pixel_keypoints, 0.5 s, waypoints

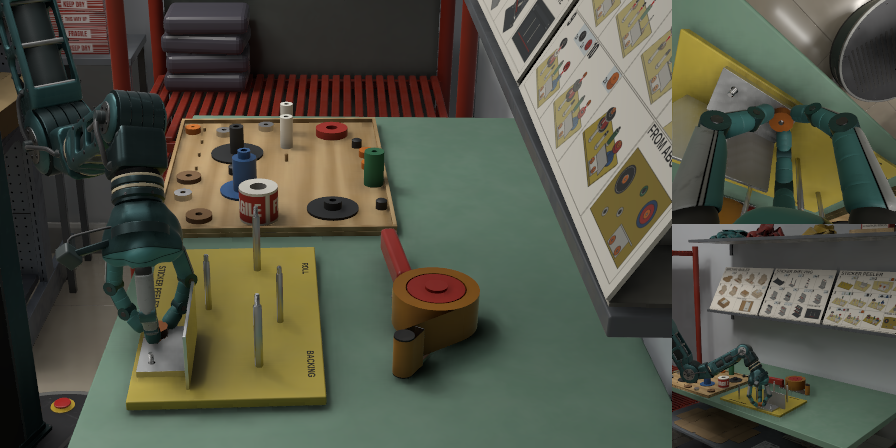R -218 118 1229, 3 90 43, -14 -42 90, 23, tips 0 -21 151, 15 9 152, -18 10 152. Base. Camera 688, 1 -90 -44

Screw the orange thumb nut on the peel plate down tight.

R308512499319666492321628505t500493500i511506500m492505500 B500500500
